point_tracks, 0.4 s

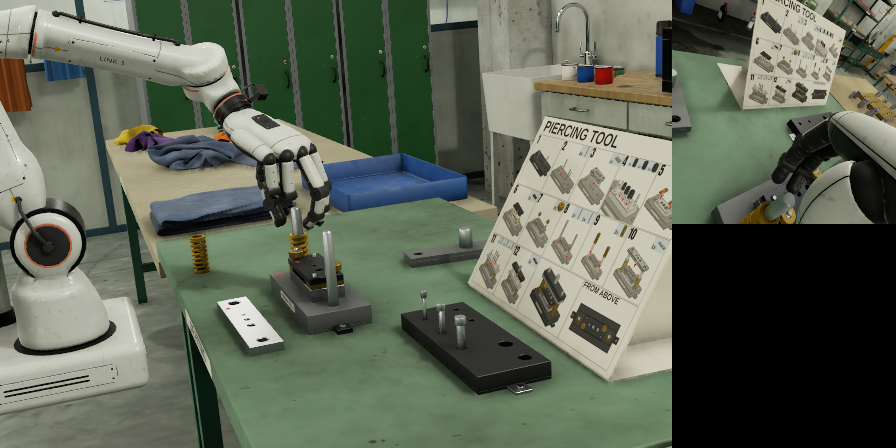R -68 -14 1470, 15 96 23, 78 3 -63, 52, tips 21 30 176, 34 103 178, 9 103 177, -14 57 86, -31 57 77. Base. Camera 469, -9 -97 -24
0: (283.1, 145.0, 1.443)
1: (279.3, 214.4, 1.493)
2: (311.2, 215.3, 1.448)
3: (0.021, 0.030, 0.176)
4: (0.034, 0.103, 0.178)
5: (0.009, 0.103, 0.177)
6: (-0.014, 0.057, 0.086)
7: (-0.031, 0.057, 0.077)
base: (0.000, 0.000, 0.000)

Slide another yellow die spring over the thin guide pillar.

0: (267.4, 105.6, 1.478)
1: (262.9, 174.6, 1.530)
2: (294.8, 174.8, 1.479)
3: (0.021, 0.027, 0.176)
4: (0.034, 0.106, 0.178)
5: (0.009, 0.106, 0.177)
6: (-0.014, 0.057, 0.090)
7: (-0.030, 0.056, 0.083)
